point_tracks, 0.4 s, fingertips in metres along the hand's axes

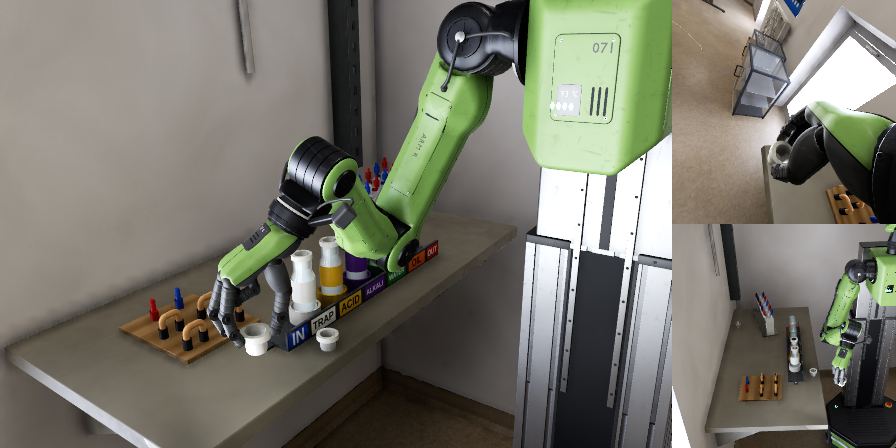R -102 136 767, 4 94 33, -94 15 -30, 32, tips 15 24 124, 24 71 125, 6 72 125, -10 43 56. Base. Camera 1344, -4 -94 -33
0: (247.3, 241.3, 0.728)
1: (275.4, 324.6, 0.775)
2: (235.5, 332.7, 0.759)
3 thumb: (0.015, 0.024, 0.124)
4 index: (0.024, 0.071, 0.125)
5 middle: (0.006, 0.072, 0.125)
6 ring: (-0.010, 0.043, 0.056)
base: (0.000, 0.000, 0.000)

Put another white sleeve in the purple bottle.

0: (247.3, 241.0, 0.728)
1: (270.0, 325.4, 0.773)
2: (241.2, 331.2, 0.762)
3 thumb: (0.017, 0.045, 0.118)
4 index: (0.023, 0.060, 0.123)
5 middle: (0.006, 0.061, 0.122)
base: (-0.122, 0.000, 0.001)
